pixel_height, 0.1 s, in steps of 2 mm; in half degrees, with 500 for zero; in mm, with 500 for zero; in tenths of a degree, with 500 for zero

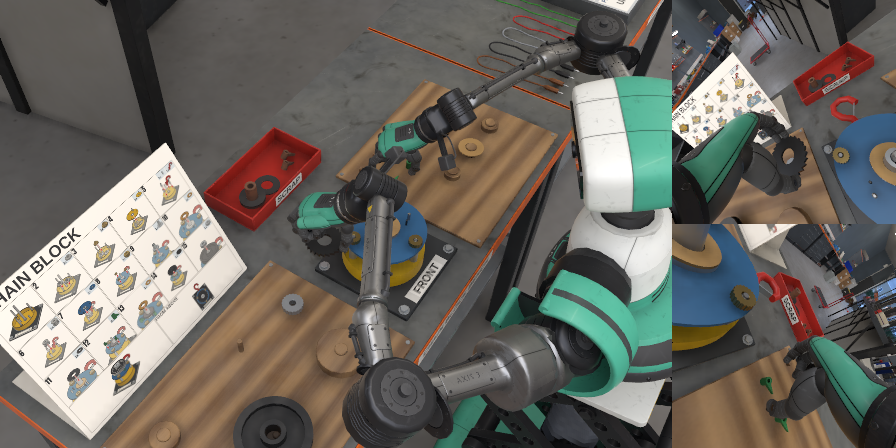R 118 1109 1055, 0 98 21, -100 -1 2, 42, tips 15 7 124, 15 86 125, 6 43 74, -10 40 66, -21 39 59. L -21 1001 791, 0 100 1, 88 1 -47, 59, tips 14 -8 124, 24 -82 125, 7 -82 125, -10 -43 56, -22 -42 51. Base. Camera 2048, 0 77 63, 100 0 0

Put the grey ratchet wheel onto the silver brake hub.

R392169469500500500501t500499500i500500500m500500500l500500500 L343222530500483500485t501477497i499511499m500511498r500500500l500500500 B500500500
